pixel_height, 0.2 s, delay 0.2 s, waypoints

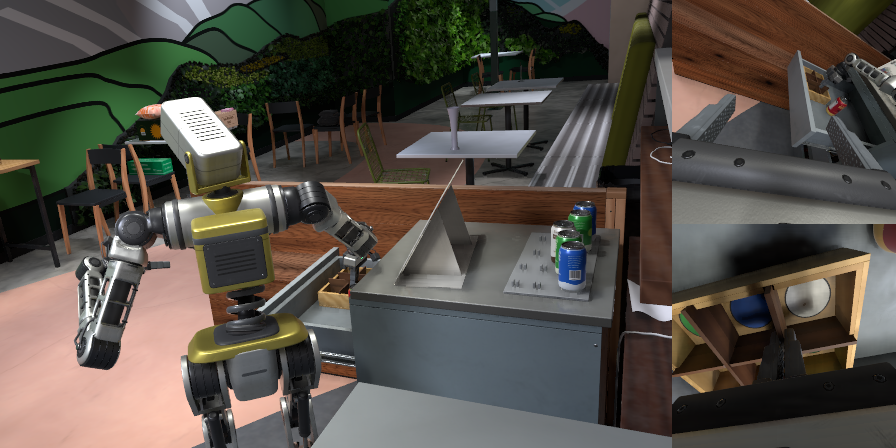R -23 884 2020, -15 99 8, -43 1 -90, 4. L -618 629 1692, 56 33 76, 83 -25 -50, 110. Base. Camera 950, -3 31 95, 100 10 0

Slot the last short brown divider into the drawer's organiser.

R353284058500500500496 L152266321 B500500500
